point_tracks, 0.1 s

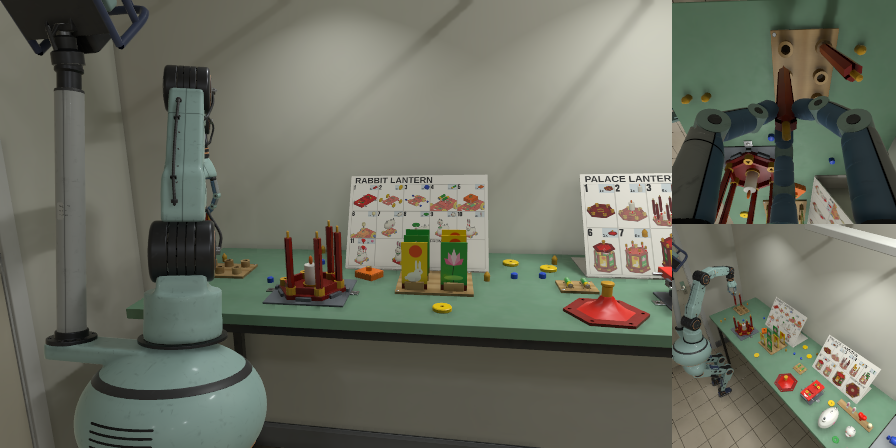R -390 -45 1526, 4 98 21, 69 -18 70, 14, tips 0 -14 146, 15 8 146, -12 7 146. Base. Camera 1274, -4 -98 -21
0: (199.1, 167.3, 1.501)
1: (197.9, 208.8, 1.514)
2: (207.9, 206.9, 1.538)
3: (0.000, -0.014, 0.146)
4: (0.015, 0.008, 0.146)
5: (-0.012, 0.007, 0.146)
base: (0.000, 0.000, 0.000)

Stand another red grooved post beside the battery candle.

0: (213.9, 165.4, 1.482)
1: (214.6, 207.1, 1.501)
2: (220.5, 206.1, 1.515)
3: (0.000, -0.006, 0.142)
4: (0.004, 0.002, 0.140)
5: (-0.001, 0.001, 0.140)
